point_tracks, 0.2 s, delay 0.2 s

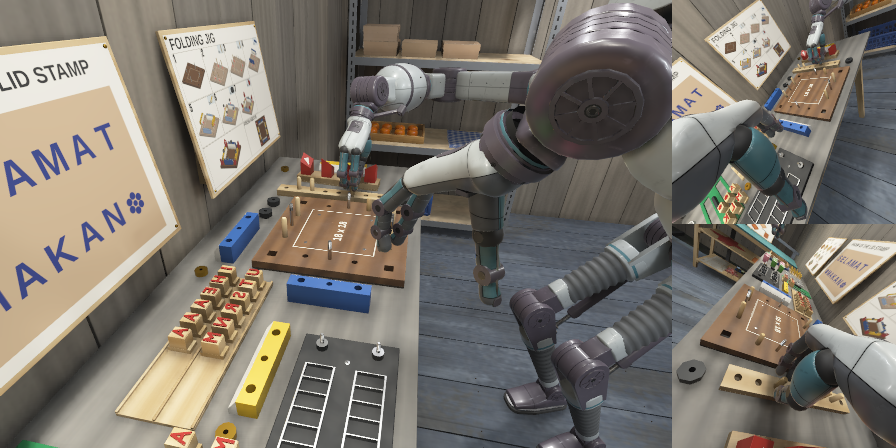R 48 -116 1057, -5 90 44, -45 37 -81, 18, tips 21 39 154, 34 77 155, 9 77 155. L 121 43 464, -1 87 49, 63 39 -67, 119, tips 22 14 152, 30 -130 154, 6 -130 154. Camera 479, 1 -87 -50
0: (355.8, 136.7, 1.004)
1: (355.3, 178.4, 1.072)
2: (349.5, 182.4, 1.041)
3: (0.021, 0.039, 0.154)
4: (0.034, 0.077, 0.155)
5: (0.009, 0.077, 0.155)
10: (452.1, 164.9, 0.404)
11: (487.6, 288.6, 0.417)
12: (393.4, 235.3, 0.510)
13: (0.022, 0.014, 0.152)
14: (0.030, -0.130, 0.154)
15: (0.006, -0.130, 0.154)

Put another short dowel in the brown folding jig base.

0: (355.8, 136.6, 1.004)
1: (353.9, 179.3, 1.065)
2: (350.9, 181.4, 1.049)
3: (0.021, 0.049, 0.154)
4: (0.034, 0.067, 0.155)
5: (0.009, 0.067, 0.155)
10: (452.2, 164.9, 0.404)
11: (487.6, 288.7, 0.417)
12: (393.5, 235.4, 0.511)
